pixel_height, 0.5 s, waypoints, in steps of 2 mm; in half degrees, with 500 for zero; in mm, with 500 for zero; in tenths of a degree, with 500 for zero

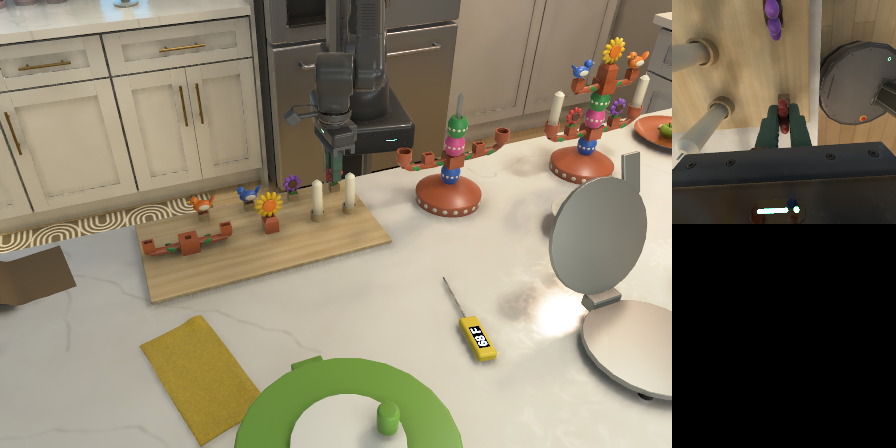R -5 647 1067, 0 100 0, -37 0 93, 11. Base. Camera 1613, 0 59 81, 100 0 0

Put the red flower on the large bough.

R340155504500500500489 B500500500
